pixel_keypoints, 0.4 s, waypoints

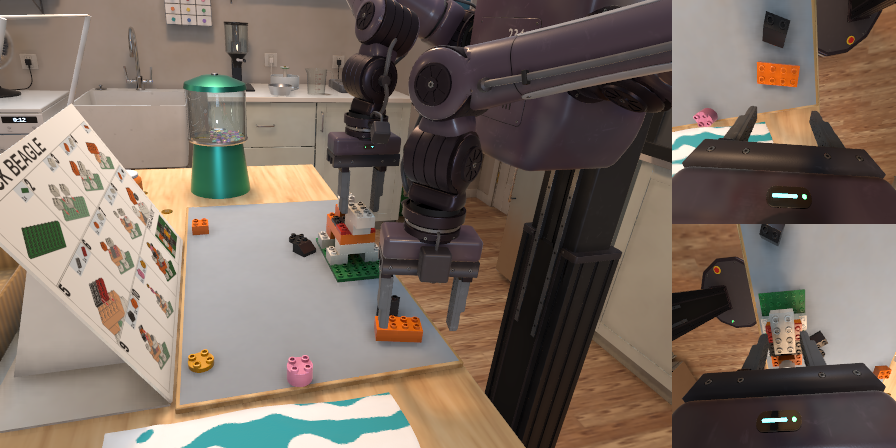R 40 -33 778, -5 91 41, -96 6 -27, 44. L 104 118 574, -5 91 41, 100 4 3, 76. Base. Camera 410, 5 -91 -41

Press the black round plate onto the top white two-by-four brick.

R489338546504440535468438551 L593508501 B500500500
